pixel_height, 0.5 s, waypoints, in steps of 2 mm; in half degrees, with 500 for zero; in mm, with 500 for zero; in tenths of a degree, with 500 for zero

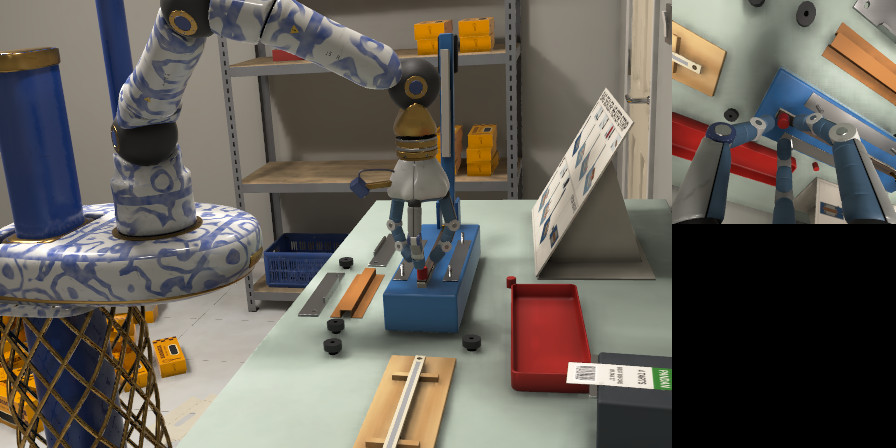R 99 385 1132, 0 100 0, 26 0 97, 26, tips 0 -21 146, 18 10 147, -18 11 146. Base. Camera 1367, -2 28 96, 100 7 0

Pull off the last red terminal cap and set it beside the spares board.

R421265482500500500501t500501500i500500500m500500500 B500500500
